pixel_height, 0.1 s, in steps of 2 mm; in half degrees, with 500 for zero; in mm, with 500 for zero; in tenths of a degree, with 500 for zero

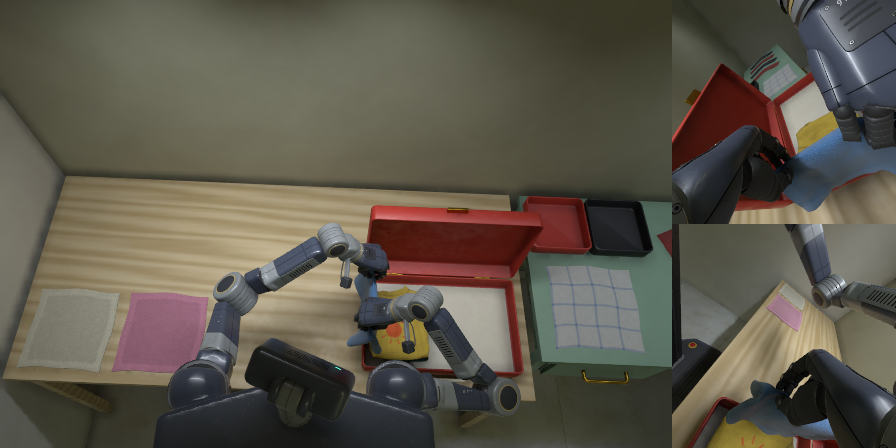R 132 1432 432, 0 100 1, -99 0 14, 4, tips 14 41 123, 20 60 126, 5 60 125, -13 54 122, -28 56 109. L 138 1432 586, -1 100 0, -100 -1 -6, 4, tips 16 -42 122, 22 -62 126, 4 -61 125, -12 -55 122, -27 -57 110. Base. Camera 2450, 2 89 46, 100 -3 0

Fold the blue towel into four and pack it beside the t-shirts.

R370327509500500500496t505527487i500482493m500492497r500499500l500500500 L370274509500500500496t502476488i498519493m500508497r500500499l500500500 B497450500
